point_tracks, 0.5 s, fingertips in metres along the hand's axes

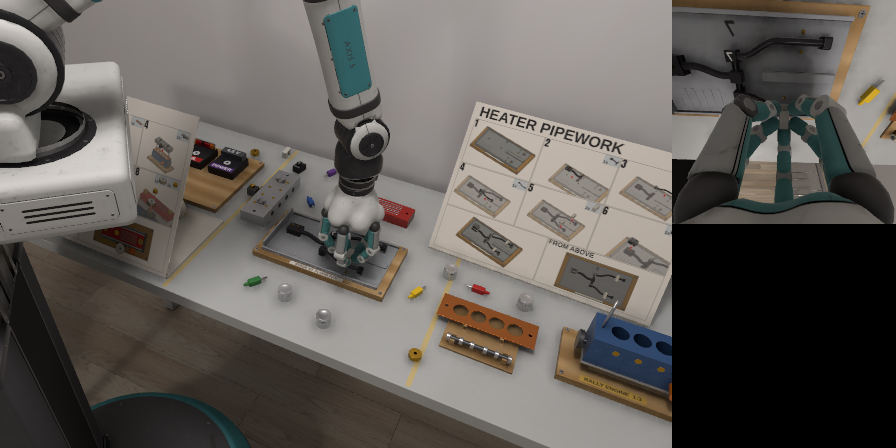R 24 53 994, -6 77 63, 24 63 -74, 19, tips 0 -19 147, 19 -6 146, 8 11 144, -11 16 146, -13 -4 144. Base. Camera 733, 6 -77 -64
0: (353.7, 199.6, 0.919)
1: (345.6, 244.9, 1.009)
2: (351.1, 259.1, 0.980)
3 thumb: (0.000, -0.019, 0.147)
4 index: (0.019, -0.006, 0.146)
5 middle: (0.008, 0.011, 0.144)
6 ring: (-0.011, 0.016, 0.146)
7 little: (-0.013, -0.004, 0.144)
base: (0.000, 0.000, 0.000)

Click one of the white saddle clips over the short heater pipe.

0: (353.1, 202.4, 0.922)
1: (346.2, 249.9, 1.007)
2: (349.6, 258.7, 0.989)
3 thumb: (0.000, -0.014, 0.144)
4 index: (0.011, -0.007, 0.143)
5 middle: (0.007, 0.010, 0.143)
6 ring: (-0.008, 0.012, 0.143)
7 little: (-0.011, -0.004, 0.143)
